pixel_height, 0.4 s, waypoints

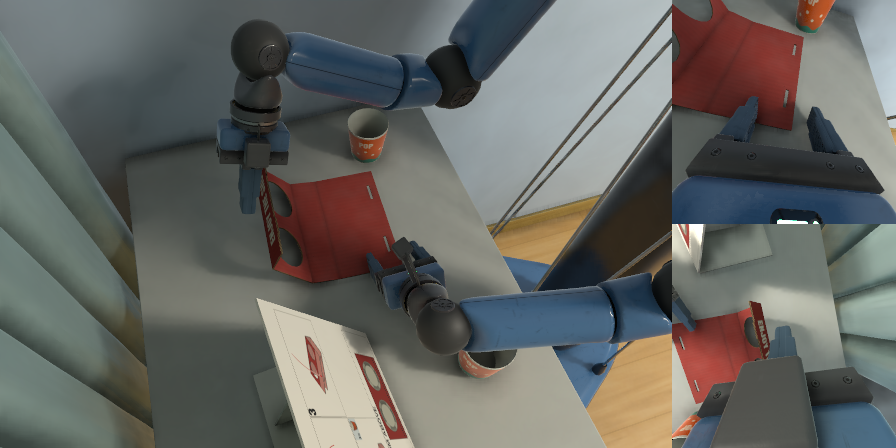R -136 632 440, -16 87 -46, -94 -28 -20, 0. L 97 796 438, -21 56 80, 96 -4 28, 70. Base. Camera 818, 0 84 54, 100 1 0

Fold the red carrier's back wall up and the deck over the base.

R245209171502498495501 L394259009499500494501
